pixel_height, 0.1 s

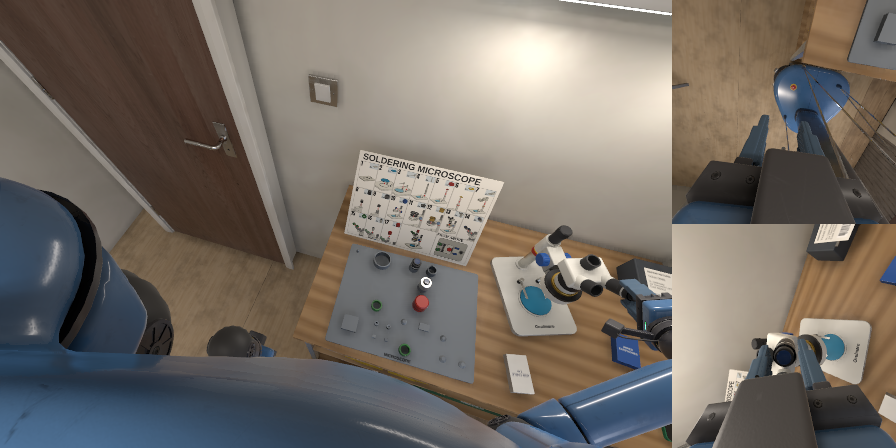R 642 648 213, 30 59 75, 28 70 -66, 39. L -181 794 101, 1 100 5, 95 0 -30, 42. Base. Camera 941, 0 86 52, 100 0 0

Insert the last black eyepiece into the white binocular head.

R619297293 L260358148500500500500 B500500500
